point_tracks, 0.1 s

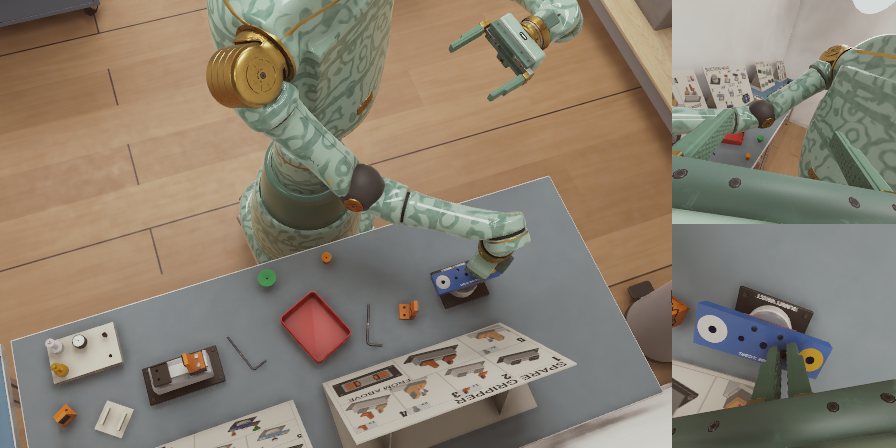R 309 98 1422, -6 40 92, 61 -71 35, 8. L 259 -287 1216, -83 52 -20, -56 -80 22, 110. Base. Camera 2288, 5 -39 -92
0: (492.3, 247.9, 1.312)
1: (473.4, 272.7, 1.417)
2: (480.4, 263.1, 1.427)
10: (523.7, 39.0, 1.240)
11: (453.2, 43.2, 1.230)
12: (495.3, 95.5, 1.202)
base: (0.000, 0.000, 0.000)

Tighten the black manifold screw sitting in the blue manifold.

0: (493.0, 247.8, 1.312)
1: (473.9, 269.4, 1.420)
2: (482.0, 265.9, 1.424)
10: (524.1, 39.1, 1.240)
11: (453.6, 43.3, 1.230)
12: (495.7, 95.7, 1.202)
